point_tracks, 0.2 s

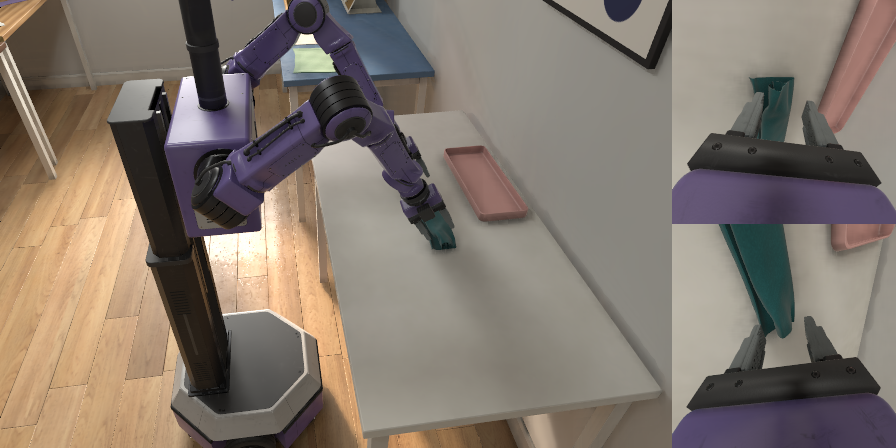R 262 10 1284, 52 62 59, 85 -46 -27, 55. L 232 -136 1461, 52 62 59, 85 -46 -26, 55. Base. Camera 893, -1 -77 -64
0: (417.4, 196.4, 1.214)
1: (424.0, 233.7, 1.294)
2: (450.6, 220.3, 1.274)
10: (396.4, 147.2, 1.389)
11: (426.2, 170.0, 1.451)
12: (403.3, 182.5, 1.471)
base: (0.000, 0.000, 0.000)

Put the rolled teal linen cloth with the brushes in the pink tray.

0: (429.3, 191.5, 1.209)
1: (425.1, 231.3, 1.290)
2: (455.7, 220.7, 1.278)
10: (406.6, 143.2, 1.383)
11: (430.9, 170.8, 1.453)
12: (404.3, 180.6, 1.465)
